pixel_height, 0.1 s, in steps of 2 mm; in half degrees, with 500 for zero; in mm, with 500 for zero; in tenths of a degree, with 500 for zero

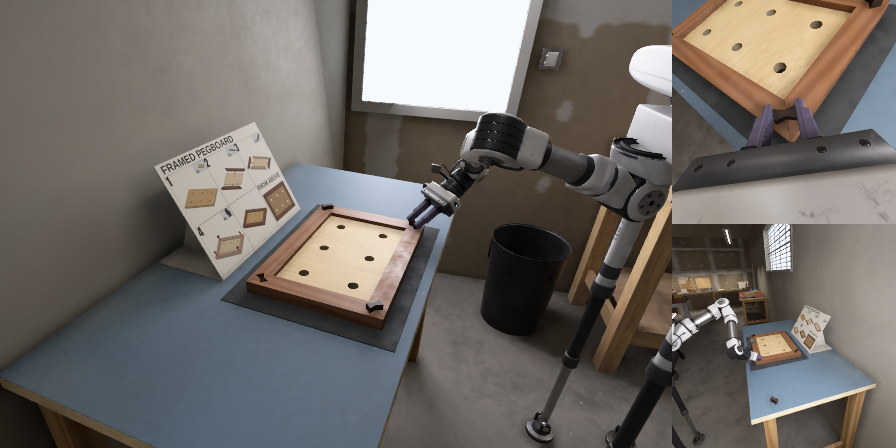R 244 556 1060, -73 60 -32, -40 0 92, 31. Base. Camera 1407, 2 48 88, 100 -3 0

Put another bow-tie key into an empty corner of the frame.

R414220425500500500521 B500500500
